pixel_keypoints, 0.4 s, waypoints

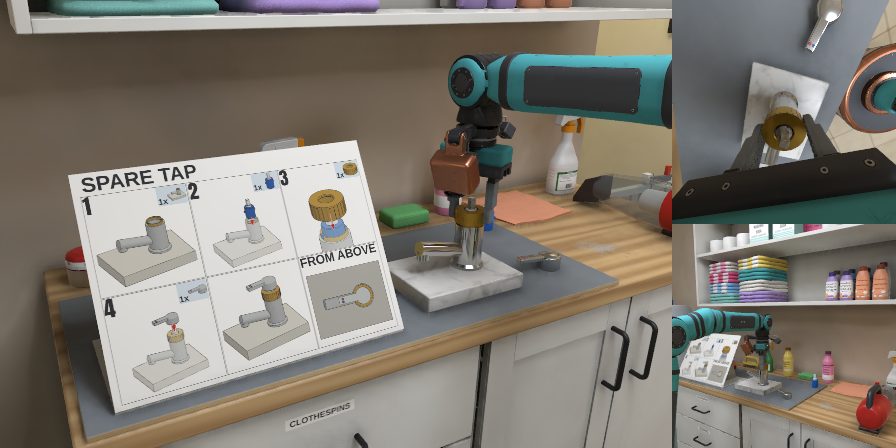R 232 -19 1050, 0 94 35, 82 20 -53, 52. Base. Camera 486, 0 -94 -35

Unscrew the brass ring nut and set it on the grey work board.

R639379499611474502656488497 B500500500
